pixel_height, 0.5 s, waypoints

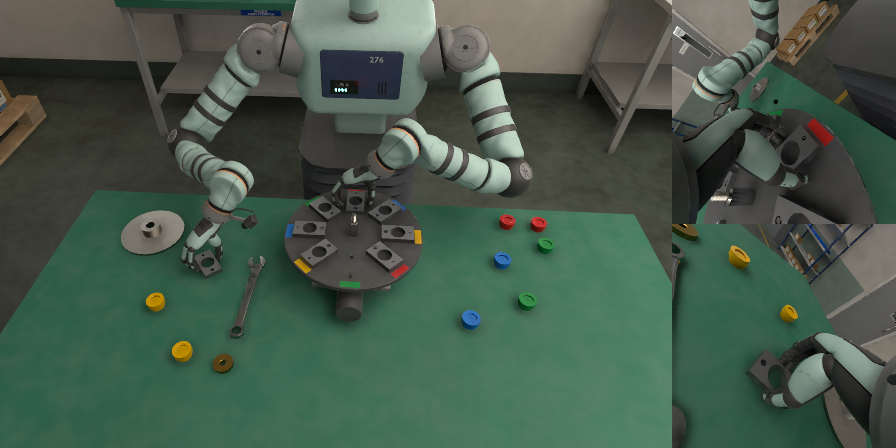R -295 808 698, 0 100 0, -83 0 -56, 37, tips 13 14 104, 18 63 105, 4 63 105. L 39 725 808, 0 100 0, 100 0 -8, 53, tips 13 -7 105, 18 -75 105, 4 -71 105. Base. Camera 822, 0 70 71, 100 1 0

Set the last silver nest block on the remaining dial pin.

R206259022500499500484t502521495i499486497m500491498 L355197106500500500499t500500500i500502500m500499500 B500500500
